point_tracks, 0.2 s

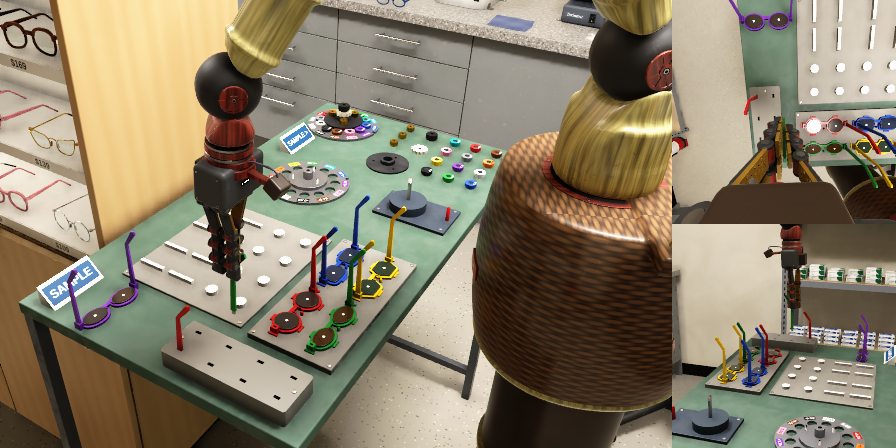R -155 57 972, -9 81 58, 50 -46 73, 3. Base. Camera 754, 3 -83 -55
0: (228.4, 193.1, 0.902)
1: (223.9, 265.8, 0.963)
2: (233.5, 258.0, 0.980)
base: (0.000, 0.000, 0.000)

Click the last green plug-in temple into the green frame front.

0: (268.2, 195.0, 0.902)
1: (263.8, 267.8, 0.963)
2: (271.7, 260.8, 0.978)
